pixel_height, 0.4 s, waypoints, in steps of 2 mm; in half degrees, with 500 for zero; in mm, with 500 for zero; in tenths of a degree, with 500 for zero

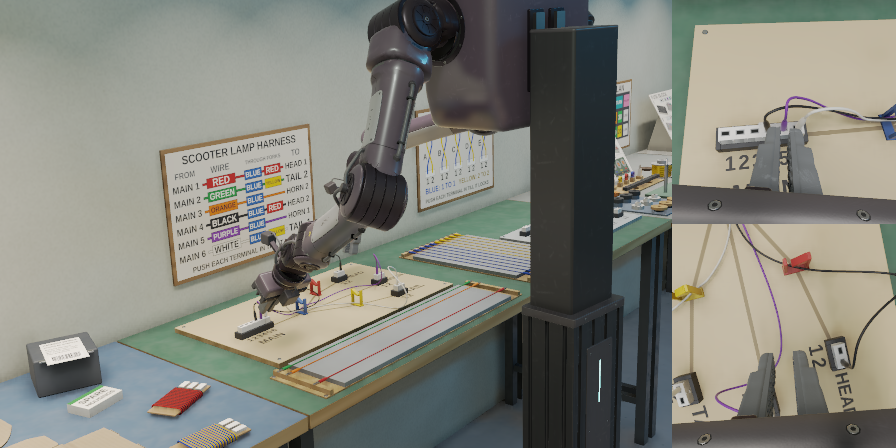R 6 550 1970, -20 97 -16, -62 0 78, 15. L -181 590 1684, -43 71 56, 79 0 61, 6. Base. Camera 1442, -1 24 97, 100 5 0

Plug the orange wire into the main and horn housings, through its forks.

R350247446500500500500 L269305430483509508509 B500500500
